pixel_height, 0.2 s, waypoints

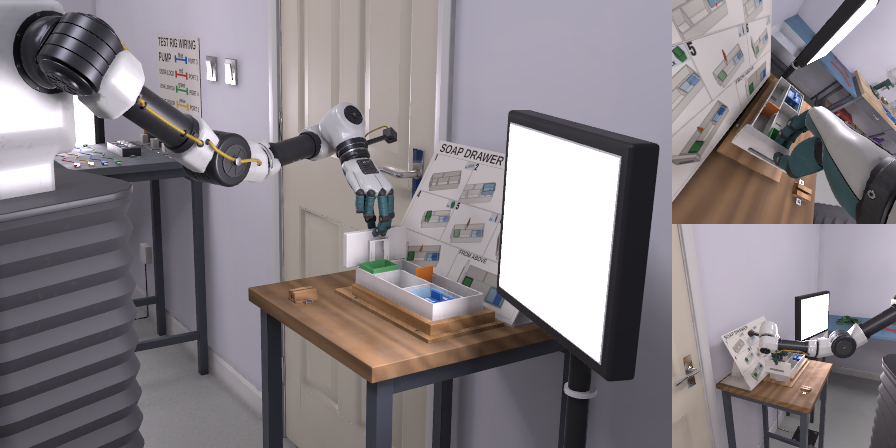R 79 419 1650, 0 100 -2, 50 -2 -87, 8, tips 15 34 124, 23 58 125, 7 58 125, -10 42 56, -22 42 51. Base. Camera 543, 0 24 97, 100 0 0

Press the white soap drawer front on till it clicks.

R376229121500500500492t503525489i497486494m499487494r500500501l500500500 B500500500
